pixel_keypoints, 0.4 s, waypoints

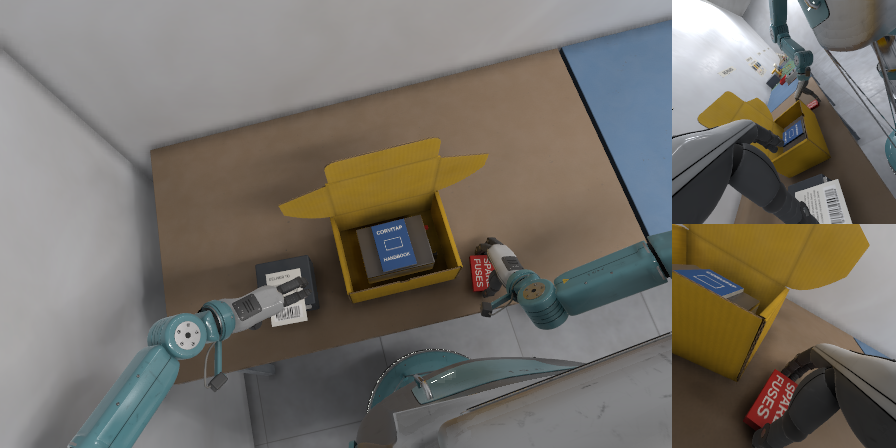R 325 104 1075, -11 32 94, -3 -95 32, 78, tips 15 -1 124, 21 92 126, 4 90 125. L -106 155 908, 20 17 97, -82 57 7, 96, tips 15 12 123, 21 -106 124, 4 -106 125. Base. Camera 1096, -10 -32 -94

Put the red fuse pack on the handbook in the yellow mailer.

R669548500648597502643542498t500505501i500497500m500499500
